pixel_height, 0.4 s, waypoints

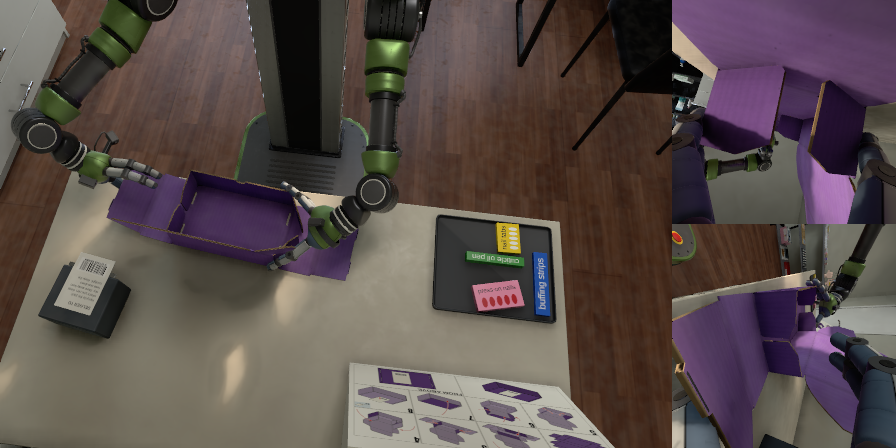R -377 962 488, 90 36 -24, 35 -93 -10, 106, tips 0 -65 145, 12 58 147, -12 58 147. L -101 985 412, -85 48 21, -17 14 -98, 126, tips 0 88 139, 12 -84 141, -12 -89 139. Base. Camera 1034, 2 92 39, 100 -2 0

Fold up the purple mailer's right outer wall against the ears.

R155187085496500484496t500505500i500500500m500501500 L277226045499500500500t499487507i500514506m501515507
